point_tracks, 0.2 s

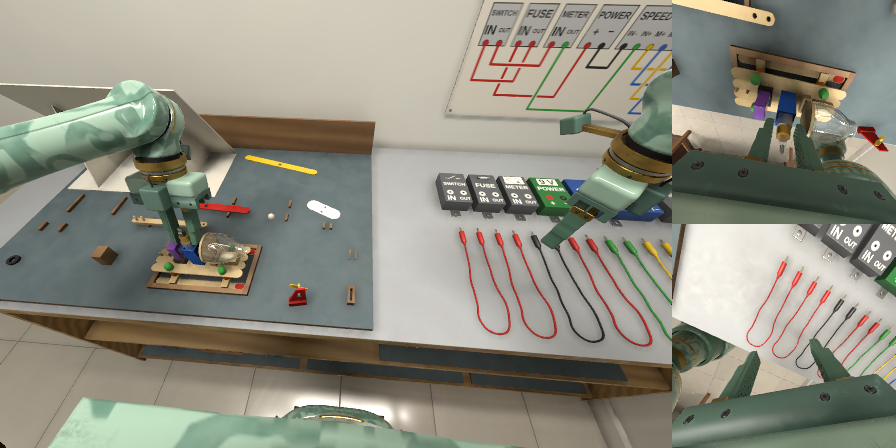R 363 5 408, 1 62 78, 79 -48 38, 69. L -280 22 479, -4 85 53, 99 9 -7, 29. Base. Camera 514, 0 -62 -78
0: (630.9, 165.9, 0.314)
1: (549.9, 240.3, 0.391)
2: (575.7, 212.9, 0.425)
10: (164.9, 174.0, 0.416)
11: (197.4, 236.2, 0.478)
12: (172.6, 233.8, 0.481)
base: (0.000, 0.000, 0.000)

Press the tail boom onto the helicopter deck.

0: (631.1, 166.0, 0.314)
1: (550.0, 240.4, 0.391)
2: (575.8, 212.9, 0.425)
10: (155.0, 159.9, 0.393)
11: (190.5, 227.1, 0.455)
12: (164.6, 224.7, 0.458)
